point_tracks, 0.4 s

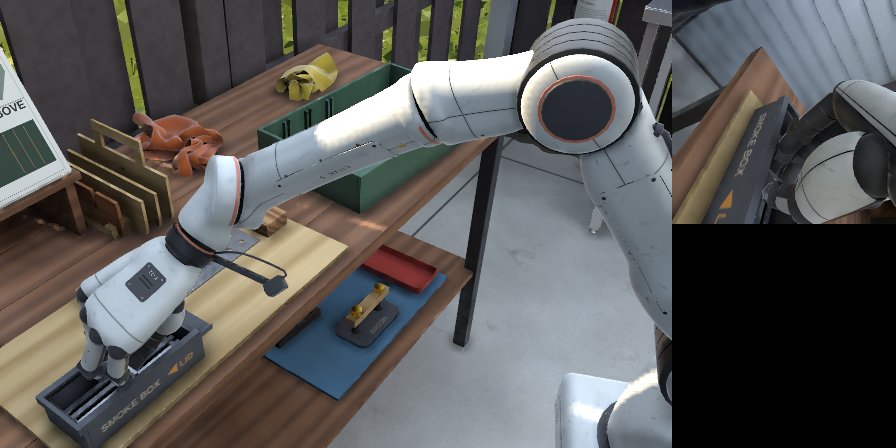R -283 191 896, -36 63 69, -61 40 -69, 5, tips 22 52 177, 35 77 178, 9 79 178, -14 60 80, -31 59 73. Camera 750, 0 -80 -60
0: (138.9, 317.4, 0.813)
1: (132.3, 359.7, 0.905)
2: (117.2, 369.8, 0.888)
3: (0.022, 0.052, 0.177)
4: (0.035, 0.077, 0.178)
5: (0.009, 0.079, 0.178)
6: (-0.014, 0.060, 0.080)
7: (-0.031, 0.059, 0.073)

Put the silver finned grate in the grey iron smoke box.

0: (126.6, 273.6, 0.807)
1: (128.8, 315.6, 0.907)
2: (99.0, 334.1, 0.875)
3: (0.022, 0.039, 0.177)
4: (0.034, 0.092, 0.178)
5: (0.009, 0.093, 0.178)
6: (-0.014, 0.058, 0.085)
7: (-0.031, 0.057, 0.077)
